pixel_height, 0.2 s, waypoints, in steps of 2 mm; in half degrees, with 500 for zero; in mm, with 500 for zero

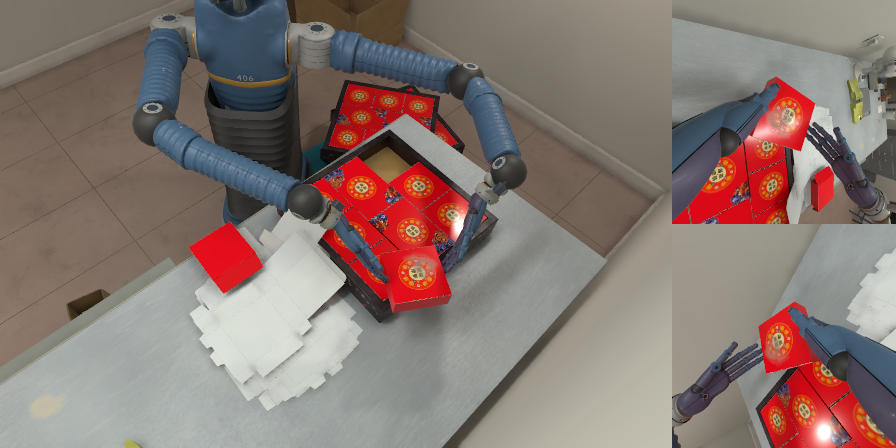R 172 1007 654, 96 11 24, 10 70 -71, 31, tips 62 120 84, 27 160 111, 4 173 117, -19 163 112. L 272 996 659, -97 19 -14, -24 -79 57, 31, tips 62 -120 84, 27 -160 111, 4 -172 117, -18 -163 112. Camera 2063, 3 83 56, 100 -3 0

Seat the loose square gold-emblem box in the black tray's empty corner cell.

R388212533499487503497t500500500i500500500m500495506r500500500 L425207538501501499497t500500500i500500500m501506507r501500501
